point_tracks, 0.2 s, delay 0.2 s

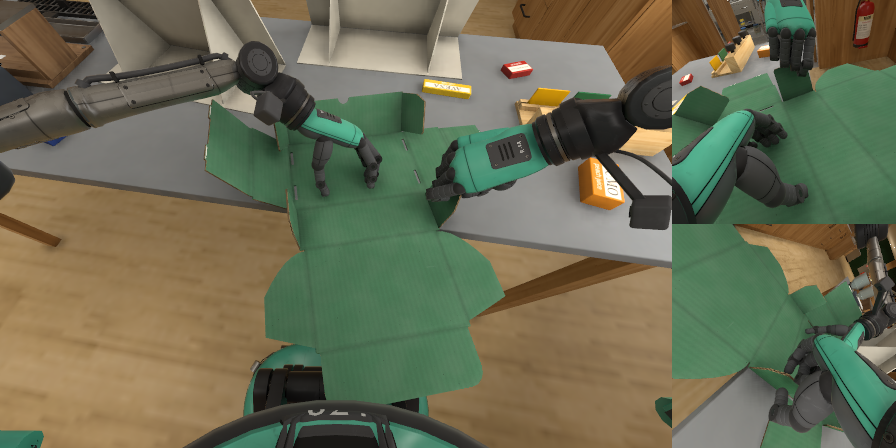R 185 -44 409, -4 22 97, -99 13 -7, 10, tips 17 28 105, 18 63 106, 6 43 72, -10 40 65, -21 40 59. L 21 -72 460, 14 76 64, -98 19 -1, 67, tips 19 -5 124, 21 -88 126, 4 -87 125, -10 -89 121, -27 -91 109. Base. Head 0 47. Camera 393, 0 -46 -89
0: (499.7, 161.6, 0.292)
1: (458.6, 194.4, 0.410)
2: (440.7, 196.8, 0.408)
3: (0.017, 0.028, 0.105)
4: (0.018, 0.063, 0.106)
5: (0.006, 0.043, 0.072)
6: (-0.010, 0.040, 0.065)
7: (-0.021, 0.040, 0.059)
10: (337.6, 115.2, 0.383)
11: (322.9, 187.9, 0.459)
12: (370.2, 178.8, 0.460)
13: (0.019, -0.005, 0.124)
14: (0.021, -0.088, 0.126)
15: (0.004, -0.087, 0.125)
16: (-0.010, -0.089, 0.121)
17: (-0.027, -0.091, 0.109)
base: (0.000, 0.000, 0.000)
head: (0.001, 0.819)

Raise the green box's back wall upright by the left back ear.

0: (497.8, 162.0, 0.296)
1: (455.6, 195.2, 0.414)
2: (441.5, 197.0, 0.412)
3: (0.017, 0.032, 0.107)
4: (0.018, 0.056, 0.108)
5: (0.006, 0.043, 0.075)
6: (-0.010, 0.040, 0.066)
7: (-0.021, 0.039, 0.060)
10: (336.7, 126.4, 0.399)
11: (323.3, 195.5, 0.473)
12: (368.4, 186.6, 0.474)
13: (0.015, -0.007, 0.125)
14: (0.021, -0.087, 0.126)
16: (-0.013, -0.088, 0.122)
head: (0.003, 0.818)
